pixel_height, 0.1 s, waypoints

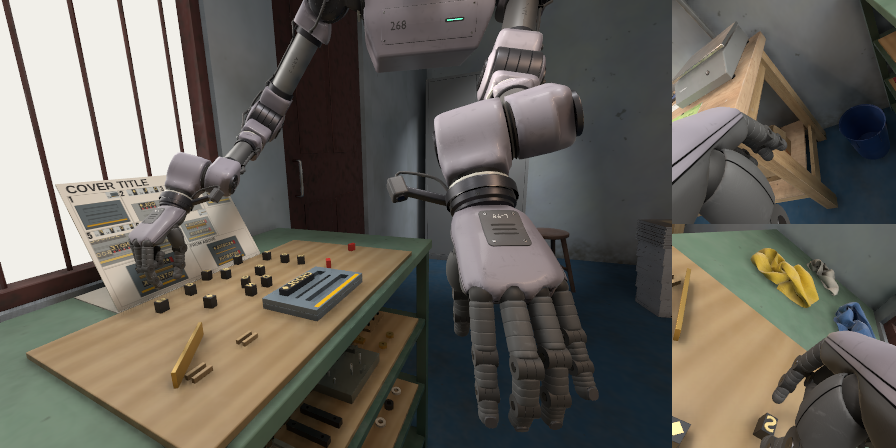R -343 213 585, 1 100 0, -45 0 -89, 17, tips 15 24 124, 22 68 125, 5 44 74, -11 40 66, -27 38 59. L 120 187 257, 0 100 0, 12 0 99, 96, tips 15 12 123, 26 -105 124, 5 -106 125, -16 -106 122, -40 -102 103. Base. Camera 292, -1 21 98, 100 5 0

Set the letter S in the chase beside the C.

R156285063500511501501t501499500i500500500m500499498r500500500l500500500 L479358105500500500500 B500500500
